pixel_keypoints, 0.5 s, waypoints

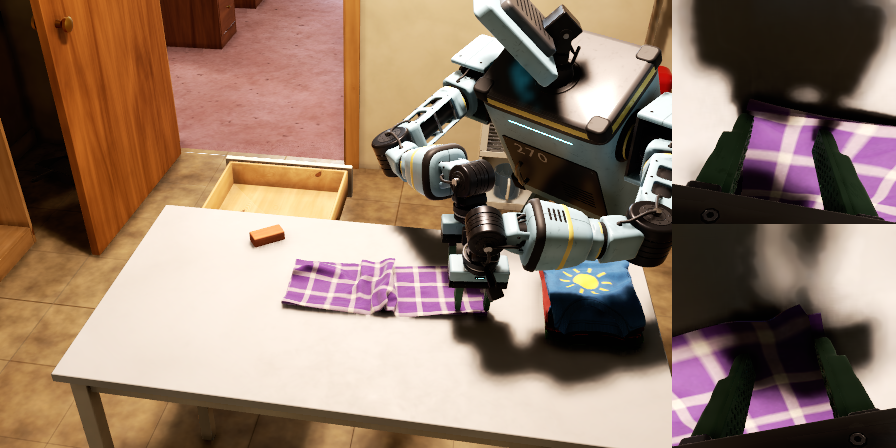R 277 99 1577, 1 92 40, 100 2 -6, 47. L 274 160 1484, 2 70 71, -100 -2 4, 46. Base. Camera 1813, -1 -83 -56

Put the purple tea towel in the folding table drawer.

R631495502613572501641573502 L641560503 B500500500
